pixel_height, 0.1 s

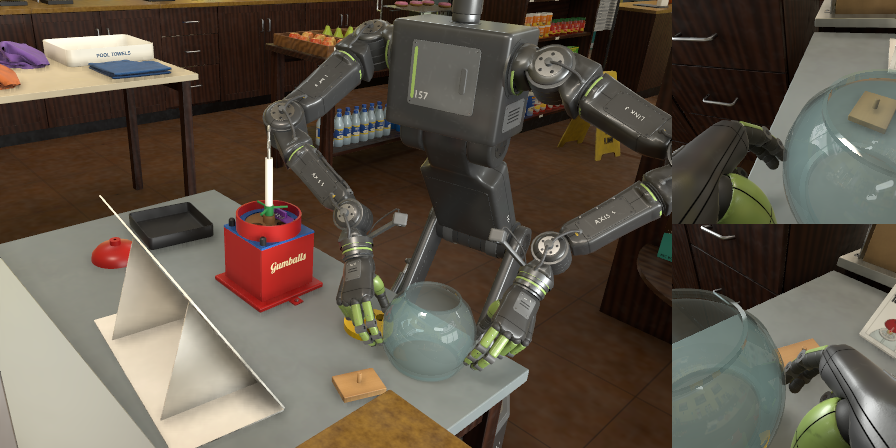R 120 669 966, 46 87 -18, -38 0 -93, 68, tips 14 6 124, 23 89 125, 7 89 125, -10 40 64, -21 40 58. L 283 667 911, -49 86 13, 24 -1 97, 69, tips 13 -5 124, 23 -89 125, 7 -88 125, -10 -40 65, -21 -40 58. Base. Camera 722, 2 43 90, 100 -5 0

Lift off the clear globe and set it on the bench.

R383327050500499500499t501501500i501498500m500500500r500500500l500500499 L471347053500500500498t503499499i501501500m500500500r500500500l501500499 B500500500
